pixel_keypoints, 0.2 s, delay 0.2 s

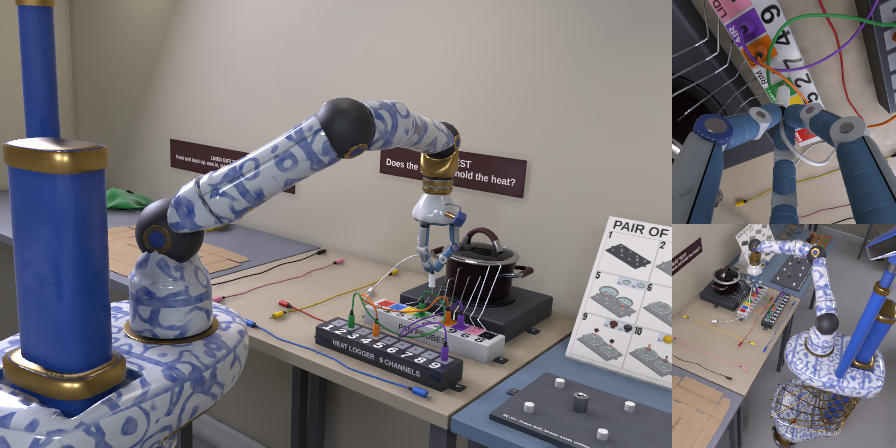R 194 81 1472, -4 97 24, -99 -7 11, 3, tips 0 -11 147, 7 4 147, -8 5 147. Base. Camera 590, 4 -97 -24

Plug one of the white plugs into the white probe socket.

R604467517604553517596551517t500501500i500500500m502498499 B500500500
